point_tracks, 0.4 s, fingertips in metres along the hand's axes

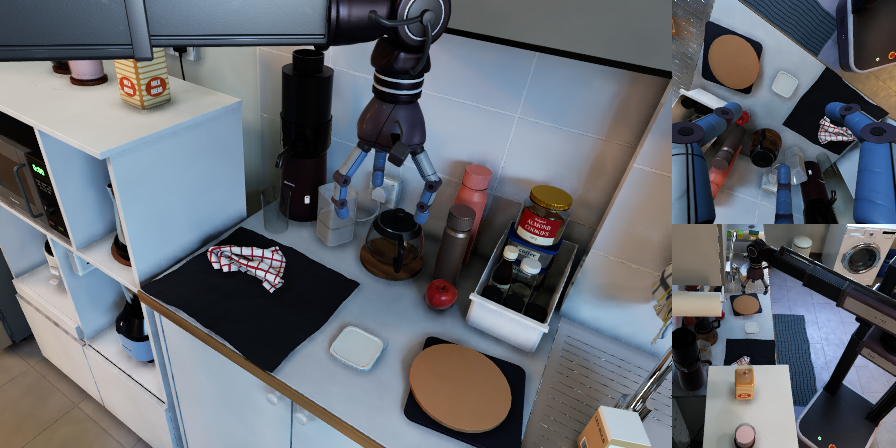R 63 -34 639, -7 82 57, -86 -34 38, 104, tips 0 -60 147, 52 30 147, -52 30 147. Camera 657, 7 -82 -57
0: (391.7, 117.6, 0.570)
1: (420.5, 213.4, 0.615)
2: (341.7, 184.9, 0.663)
3 thumb: (0.000, -0.060, 0.147)
4 index: (0.052, 0.030, 0.147)
5 middle: (-0.052, 0.030, 0.147)

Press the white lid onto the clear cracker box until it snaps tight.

0: (386.6, 152.3, 0.598)
1: (414.7, 241.6, 0.643)
2: (339.0, 212.1, 0.691)
